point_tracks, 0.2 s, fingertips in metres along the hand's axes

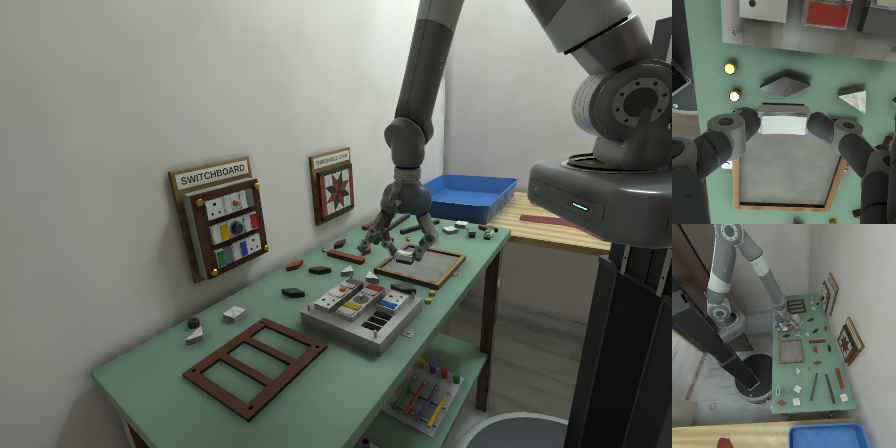R 168 63 846, 4 94 35, -82 -17 54, 39, tips 0 -33 175, 30 103 173, 0 30 178, -30 96 176. Base. Camera 1291, -8 -94 -33
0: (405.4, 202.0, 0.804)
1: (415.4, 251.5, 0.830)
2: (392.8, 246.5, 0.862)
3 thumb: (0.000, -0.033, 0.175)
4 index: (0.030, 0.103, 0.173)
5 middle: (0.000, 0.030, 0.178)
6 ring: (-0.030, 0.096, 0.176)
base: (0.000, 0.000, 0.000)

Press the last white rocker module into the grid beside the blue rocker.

0: (396.7, 209.8, 0.754)
1: (404.5, 261.6, 0.783)
2: (386.8, 257.1, 0.808)
3 thumb: (0.000, -0.021, 0.173)
4 index: (0.030, 0.108, 0.170)
5 middle: (0.000, 0.011, 0.172)
6 ring: (-0.030, 0.095, 0.176)
